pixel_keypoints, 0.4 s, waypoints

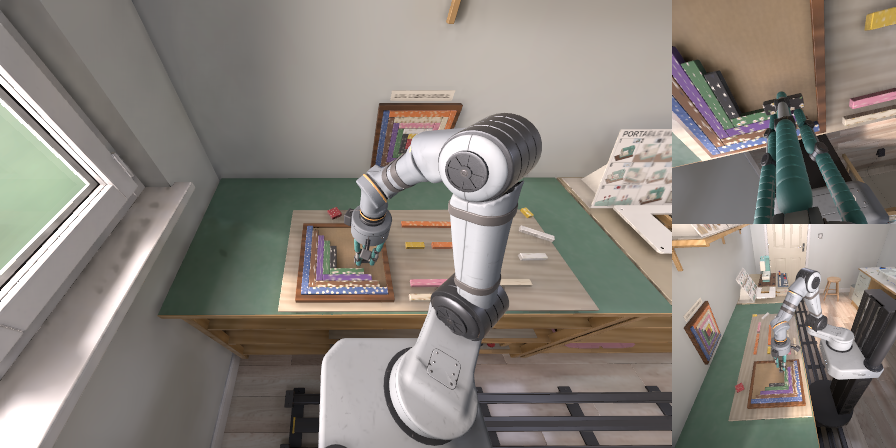R 92 107 744, 1 63 77, 86 -39 31, 32. Base. Head 0 50. Camera 1519, 0 -64 -77

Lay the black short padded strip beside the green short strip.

R514517509506555510517546506 B500500500
